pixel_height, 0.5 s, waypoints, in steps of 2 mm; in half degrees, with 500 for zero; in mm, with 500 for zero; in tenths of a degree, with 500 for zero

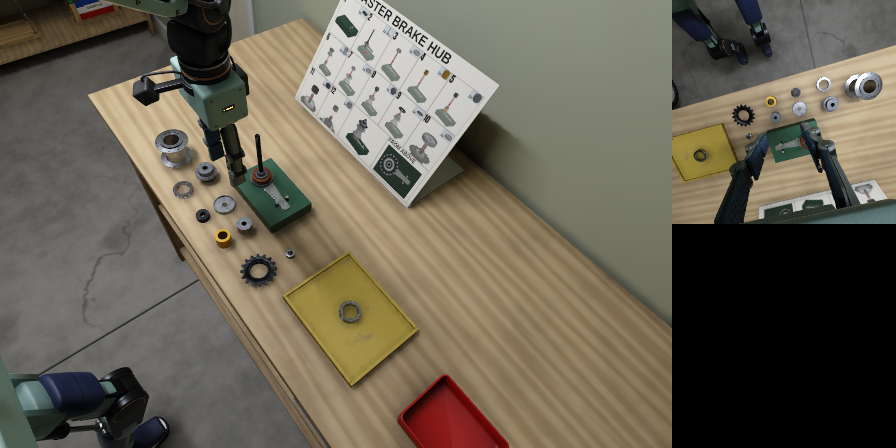R -140 535 460, 0 100 1, -62 -1 79, 57. Base. Camera 1573, 7 84 54, 100 -8 0

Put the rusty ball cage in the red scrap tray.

R255125520500500500500
